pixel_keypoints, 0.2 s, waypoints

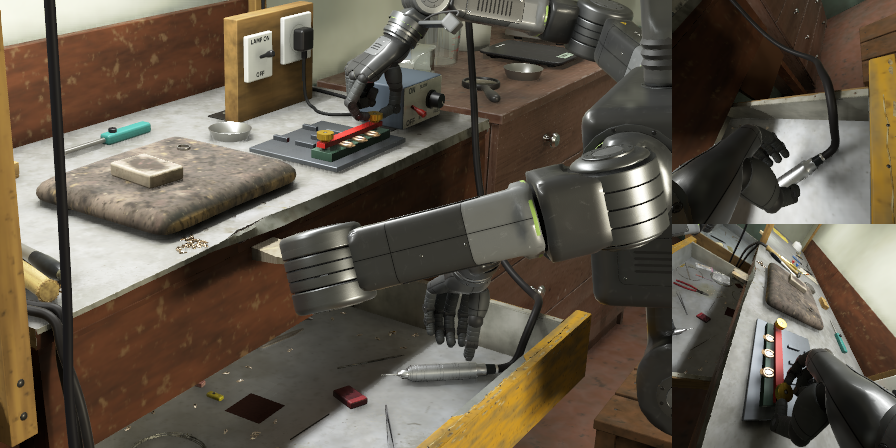R 61 -168 1834, -2 93 36, -86 17 -48, 10, tips 17 28 106, 18 63 108, 7 43 71, -10 40 63, -21 39 57. L 186 174 1628, -5 97 23, 16 23 -96, 40, tips 15 -20 124, 21 -74 126, 4 -74 125, -13 -75 122, -28 -76 110. Base. Camera 1458, 2 -93 -36

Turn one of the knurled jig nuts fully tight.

R538238499541345498530346502t503523488i505477486m500500497r500500498l501500498 L632559500631689499620666501t500500500i500500499m499500501l500500500 B500500500
